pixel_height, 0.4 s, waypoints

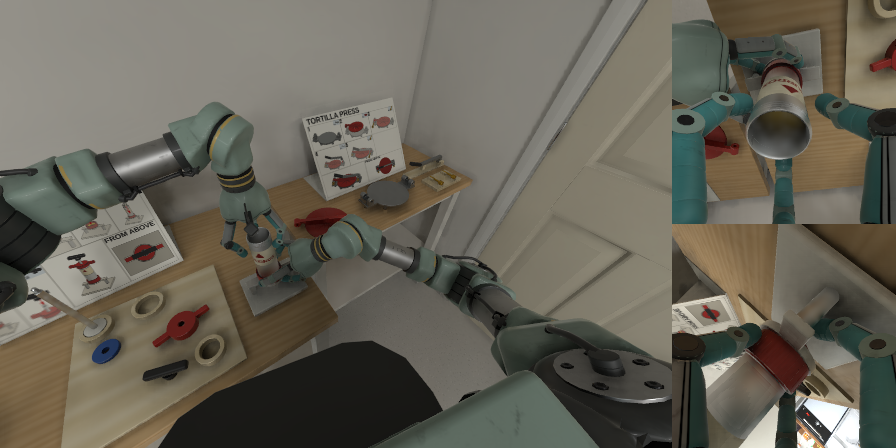R -156 522 367, -78 62 6, 24 40 -89, 61, tips 0 -31 144, 31 18 147, -39 28 148. L -172 398 360, 0 100 0, -60 0 -80, 63, tips 0 40 146, 34 -20 147, -34 -20 147. Base. Camera 575, 0 69 72, 100 0 0

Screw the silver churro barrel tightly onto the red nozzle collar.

R275271052500499500486t500518493i499501500m514487498 L257239177500503500466t500483496i479512493m521512493 B500500500
